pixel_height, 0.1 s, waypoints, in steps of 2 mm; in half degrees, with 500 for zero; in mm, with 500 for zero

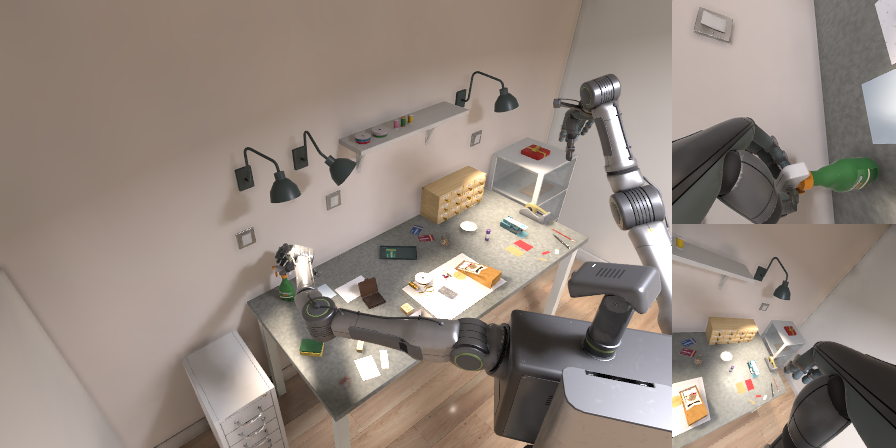R 702 645 1253, 0 100 0, 29 0 96, 114, tips 18 -13 147, 25 124 148, 5 125 149, -15 125 145, -33 123 122. L -284 1178 1322, -63 77 11, -18 0 -98, 22, tips 18 -37 147, 25 -75 148, 5 -78 149, -15 -79 145, -33 -81 130. Camera 2020, -3 59 81, 100 6 0

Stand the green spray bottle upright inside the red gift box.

R566146687500500500500 L283268421500500500504t499503501i500498501m500501500r500499500l500500500
